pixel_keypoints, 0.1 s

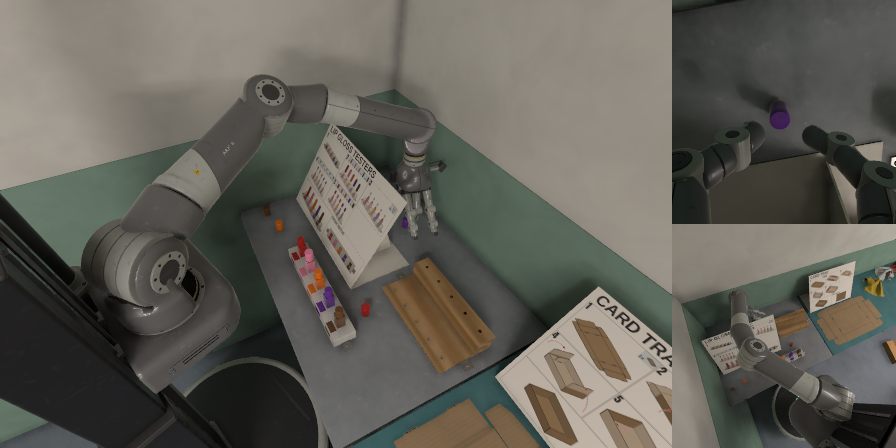R 222 -43 1089, 4 74 67, 22 64 -73, 33, tips 0 -30 175, 30 123 158, 0 27 178, -30 125 157. Base. Camera 831, -3 -70 -72

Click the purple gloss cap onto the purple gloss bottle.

R574430501567471499573485505t500500500i500503497m500500500r500500500 B500500500
